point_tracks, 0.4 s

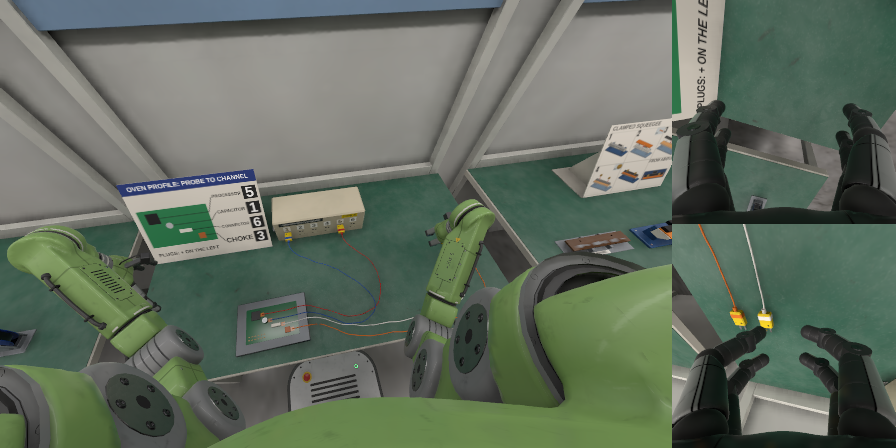R 370 44 788, 16 22 96, -96 25 10, 38, tips 19 -27 147, 18 27 147, -18 26 147, -18 -27 146. L -539 180 642, 2 52 85, 44 76 -48, 126, tips 18 74 147, 18 -74 147, -18 -74 147, -18 74 147. Base. Head -11 55. Camera 766, 0 -57 -82
0: (451.9, 228.6, 0.673)
1: (448.5, 233.4, 0.786)
2: (431.9, 237.5, 0.791)
3: (0.019, -0.027, 0.147)
4: (0.018, 0.027, 0.147)
5: (-0.018, 0.026, 0.147)
6: (-0.018, -0.027, 0.146)
10: (110.1, 271.8, 0.540)
11: (148.1, 310.0, 0.607)
12: (145.8, 264.4, 0.677)
13: (0.018, 0.074, 0.147)
14: (0.018, -0.074, 0.147)
15: (-0.018, -0.074, 0.147)
16: (-0.018, 0.074, 0.147)
base: (0.000, 0.000, 0.000)
head: (-0.185, 0.959)

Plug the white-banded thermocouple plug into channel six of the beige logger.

0: (463.9, 225.5, 0.713)
1: (458.5, 235.5, 0.822)
2: (443.1, 239.3, 0.824)
10: (110.2, 271.8, 0.540)
11: (148.1, 310.0, 0.607)
12: (145.8, 264.4, 0.677)
